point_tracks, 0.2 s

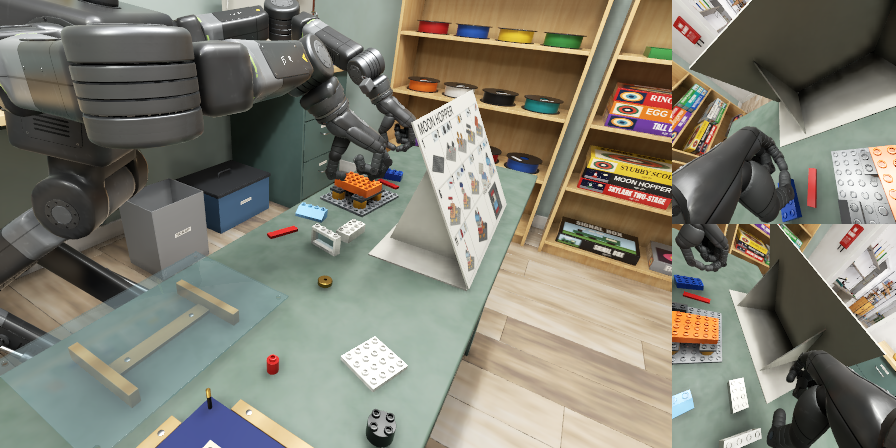R 38 -75 711, -7 87 48, 98 -2 19, 24, tips 17 19 106, 16 74 108, 6 43 74, -10 40 66, -22 39 59. L 156 -187 1016, -8 87 49, -98 -17 14, 0, tips 18 -38 107, 19 -51 108, 6 -44 74, -10 -40 66, -21 -39 60. Base. Camera 1173, 8 -87 -49
0: (362.6, 115.2, 0.653)
1: (343.7, 181.6, 0.707)
2: (367.5, 181.5, 0.715)
3: (0.017, 0.019, 0.106)
4: (0.016, 0.074, 0.108)
5: (0.006, 0.043, 0.074)
6: (-0.010, 0.040, 0.066)
7: (-0.022, 0.039, 0.059)
10: (402.6, 104.0, 0.957)
11: (391.1, 150.4, 1.017)
12: (398.8, 151.5, 1.014)
13: (0.018, -0.038, 0.107)
14: (0.019, -0.051, 0.108)
15: (0.006, -0.044, 0.074)
16: (-0.010, -0.040, 0.066)
17: (-0.021, -0.039, 0.060)
base: (0.000, 0.000, 0.000)

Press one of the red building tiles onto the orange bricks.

0: (362.7, 115.1, 0.653)
1: (343.8, 181.5, 0.707)
2: (367.5, 181.4, 0.715)
3: (0.016, 0.019, 0.107)
4: (0.016, 0.075, 0.108)
5: (0.006, 0.043, 0.073)
6: (-0.010, 0.041, 0.066)
7: (-0.021, 0.039, 0.058)
10: (400.3, 105.3, 0.963)
11: (389.3, 151.3, 1.024)
12: (396.6, 152.9, 1.017)
13: (0.018, -0.042, 0.106)
14: (0.019, -0.050, 0.108)
